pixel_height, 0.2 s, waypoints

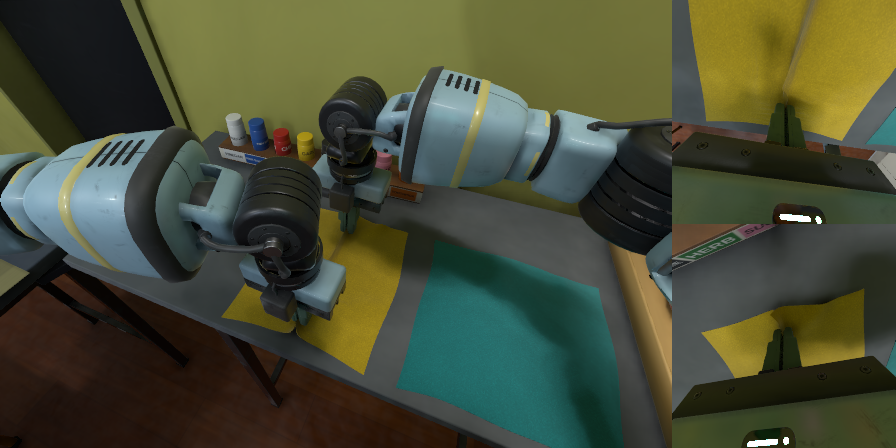R 22 401 350, 0 100 0, 92 0 -40, 2. L -48 399 184, 0 100 0, 92 0 -40, 2. Base. Head -3 49. Camera 415, 0 75 66, 100 0 0

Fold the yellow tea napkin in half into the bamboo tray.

R348218029500500500498 L299309028499499501503
